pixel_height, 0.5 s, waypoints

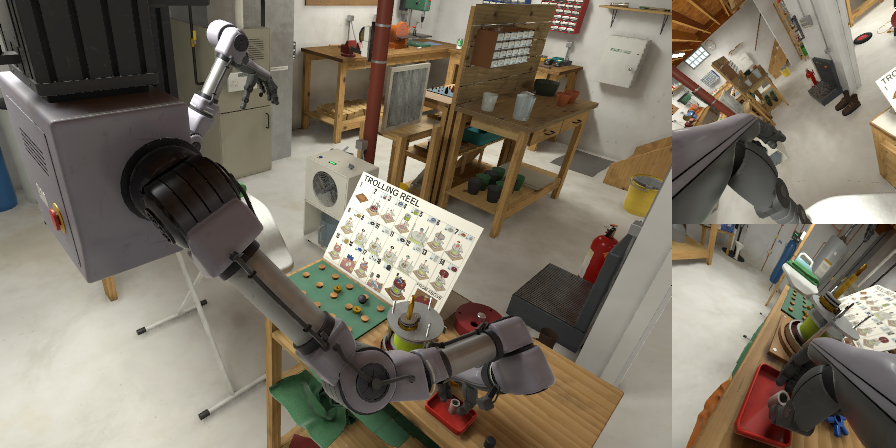R 306 782 612, 0 100 0, -55 0 83, 25, tips 15 27 124, 22 67 125, 5 67 125, -11 40 66, -27 38 59. L -210 390 1370, 0 100 0, -73 0 -69, 96, tips 15 12 123, 26 -105 124, 5 -106 125, -16 -106 122, -40 -102 103. Base. Camera 805, 4 51 86, 100 -7 0

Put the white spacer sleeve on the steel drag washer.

R453401023500500500482t500507500i499489500m500490500r500500499l500500500 L259102415t500500500 B500500500
